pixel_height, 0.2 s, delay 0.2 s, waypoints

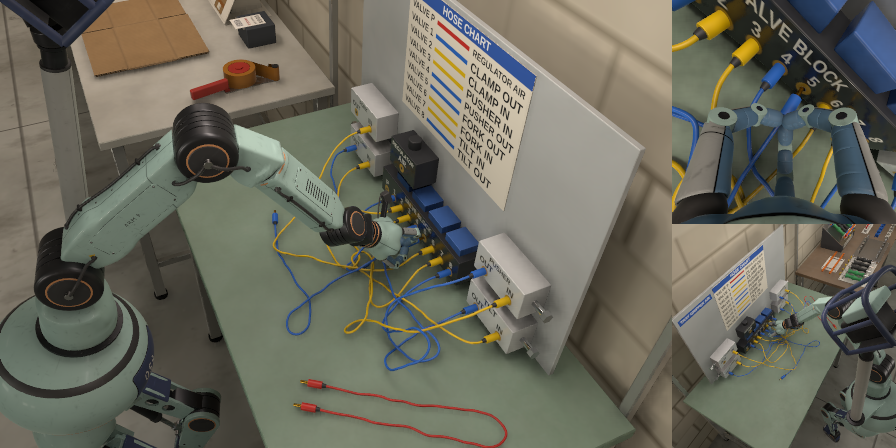R 159 1067 1032, 59 67 45, 60 0 -80, 2, tips 0 -10 133, 6 3 130, -8 6 134. Base. Camera 1105, 0 70 72, 100 0 0

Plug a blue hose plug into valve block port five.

R406244036500500499498t500507496i497498498m508493493 B500500500
